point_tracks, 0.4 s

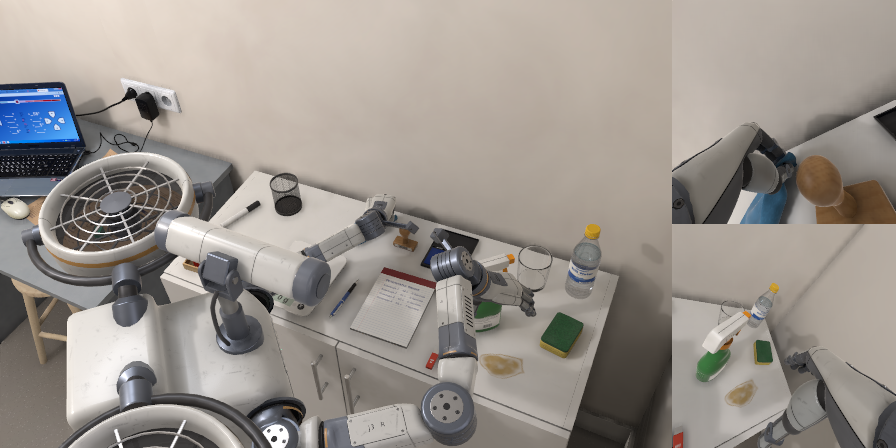R 319 174 1308, 10 71 70, 95 -27 14, 96, tips 15 -12 123, 21 106 124, 4 106 125, -13 107 122, -28 104 102. L 149 -11 1820, 16 40 90, -18 91 -37, 0, tips 18 -45 122, 17 -57 126, 5 -48 122, -10 -43 56, -22 -42 51. Camera 1303, -10 -71 -70
0: (498.6, 270.4, 1.224)
1: (467.2, 318.1, 1.300)
2: (520.5, 301.4, 1.316)
3: (0.015, -0.012, 0.123)
4: (0.021, 0.106, 0.124)
5: (0.004, 0.106, 0.125)
6: (-0.013, 0.107, 0.122)
7: (-0.028, 0.104, 0.102)
10: (384.6, 200.5, 1.712)
11: (388.0, 222.2, 1.816)
12: (389.1, 215.7, 1.824)
13: (0.018, -0.045, 0.122)
14: (0.017, -0.057, 0.126)
15: (0.005, -0.048, 0.122)
16: (-0.010, -0.043, 0.056)
17: (-0.022, -0.042, 0.051)

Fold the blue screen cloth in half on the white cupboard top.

0: (498.7, 270.4, 1.224)
1: (467.3, 318.1, 1.300)
2: (520.5, 301.4, 1.316)
10: (383.6, 198.4, 1.711)
11: (386.7, 223.7, 1.811)
12: (388.9, 212.6, 1.824)
13: (0.015, -0.029, 0.124)
14: (0.024, -0.064, 0.125)
15: (0.006, -0.064, 0.126)
16: (-0.010, -0.040, 0.065)
17: (-0.021, -0.040, 0.055)
